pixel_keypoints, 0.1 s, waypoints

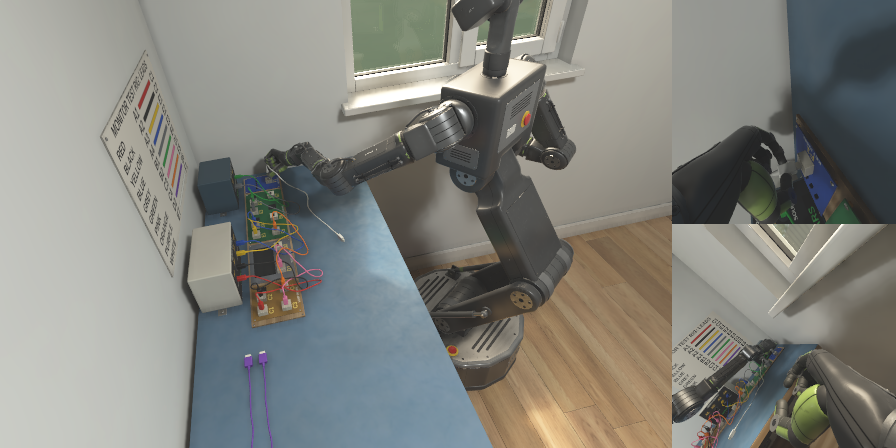R 325 -299 1501, -68 58 -45, -72 -39 57, 9, tips 18 30 106, 18 64 108, 7 44 74, -10 40 66, -21 39 60. L -273 -195 1581, -80 56 23, 20 60 -78, 4, tips 18 -33 107, 20 -59 109, 6 -46 62, -10 -44 55, -22 -42 50. Base. Camera 898, -9 -76 -65

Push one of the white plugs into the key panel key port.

R605355500591380497582375502t500499500i500500500m500500500r500500501l500500499 L453396500429425503429422497t501488493i501512493m500500501r500500500l500500500 B500499500
